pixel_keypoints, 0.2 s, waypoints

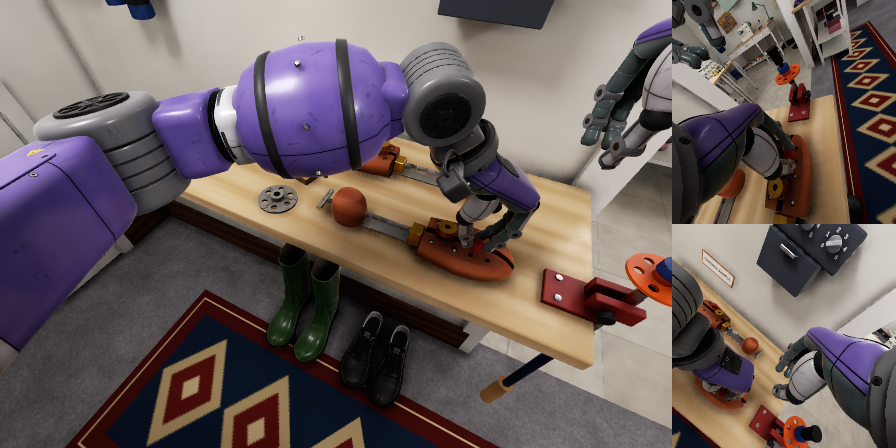R 256 -75 294, 0 66 75, 30 -72 63, 18, tips 15 30 124, 24 63 126, 6 63 125, -10 40 66. L 193 20 421, -1 65 76, -100 4 -4, 9, tips 15 -32 124, 24 -58 125, 6 -52 125, -10 -43 56. Base. Camera 404, 0 -66 -75

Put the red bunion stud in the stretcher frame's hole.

R876148502776399496764361506t500500500i501500500m500499500r500500500 L680415507634519506648519505t501488496i498509497m500504498r500501500 B500500500
